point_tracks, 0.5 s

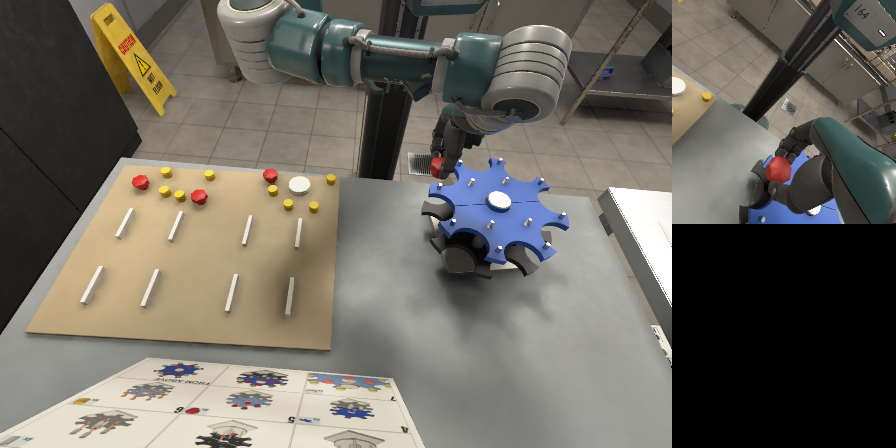R 178 -101 555, -5 66 75, 9 -75 66, 26, tips 14 26 124, 24 68 125, 6 67 125, -10 43 55, -22 42 51. Base. Camera 611, 4 -59 -81
0: (466.1, 94.4, 0.465)
1: (443.1, 171.4, 0.539)
2: (439.7, 154.0, 0.570)
3: (0.014, 0.026, 0.124)
4: (0.024, 0.068, 0.125)
5: (0.006, 0.067, 0.125)
6: (-0.010, 0.043, 0.055)
7: (-0.022, 0.042, 0.051)
base: (0.000, 0.000, 0.000)

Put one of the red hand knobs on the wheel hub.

0: (569.8, 131.3, 0.469)
1: (531.1, 199.7, 0.548)
2: (526.3, 186.9, 0.569)
3: (0.016, 0.046, 0.118)
4: (0.023, 0.059, 0.122)
5: (0.006, 0.057, 0.121)
6: (-0.010, 0.044, 0.055)
7: (-0.021, 0.041, 0.051)
